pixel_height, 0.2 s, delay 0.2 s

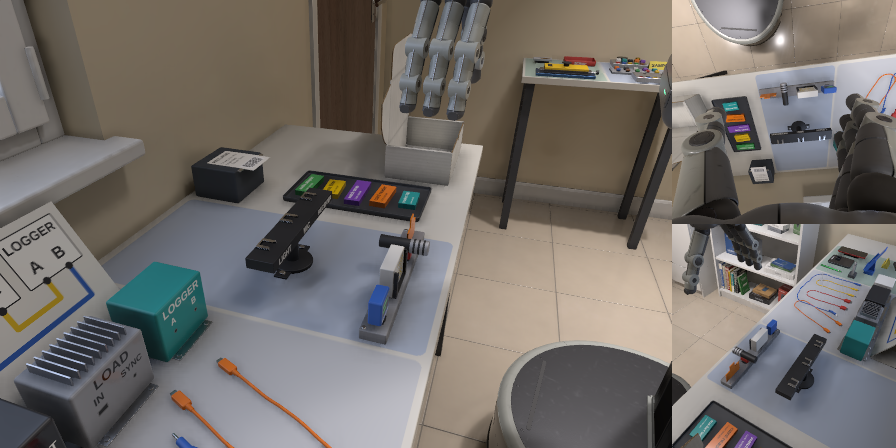R 158 159 650, 0 100 0, -49 0 -87, 152, tips 0 -92 176, 30 90 178, 0 90 178, -30 90 178. Base. Camera 477, 0 50 86, 100 1 0

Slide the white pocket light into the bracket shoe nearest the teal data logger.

R451082317500500499500 B579500500
